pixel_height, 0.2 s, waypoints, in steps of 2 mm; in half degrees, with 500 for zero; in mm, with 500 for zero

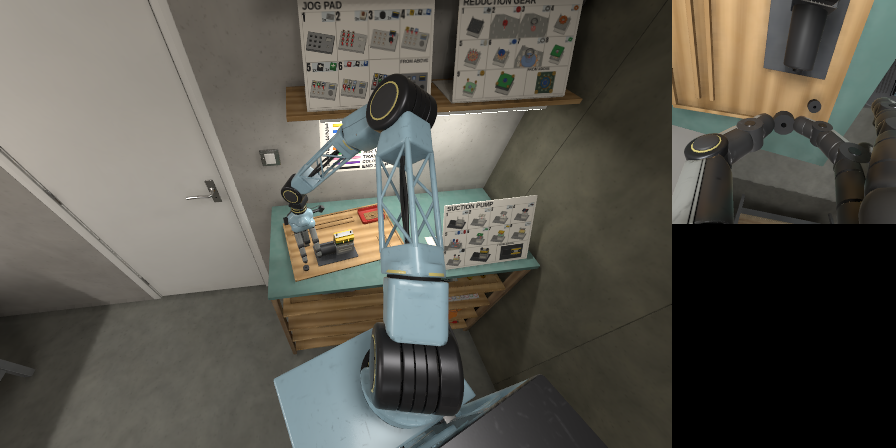R -139 889 699, 0 100 0, 41 0 -91, 21, tips 0 -23 176, 30 105 172, 0 21 178, -30 105 172. Camera 1915, 0 75 66, 100 0 0

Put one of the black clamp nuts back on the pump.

R312231529499482500486t500510497i500494503m500485494r500499500
